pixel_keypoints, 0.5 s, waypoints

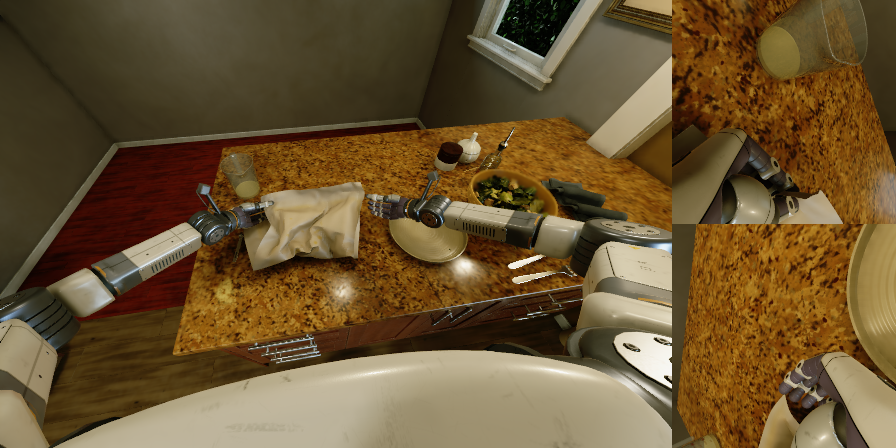R 121 -87 765, -94 -23 26, 25 6 97, 61, tips 15 9 125, 21 85 125, 4 85 125, -12 85 122, -28 87 109. L -226 -70 759, 83 -34 44, 46 0 -89, 0, tips 14 -41 125, 20 -51 126, 5 -48 126, -12 -47 122, -28 -90 109. Base. Head -9 53. Camera 1597, 0 -60 -80

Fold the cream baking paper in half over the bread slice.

R580469482542467486543463472t500499500i500500500m500500500r500500500l500500500 L396485500t503481492i499512495m500506497r500500500l500500500 B500500500 E499500
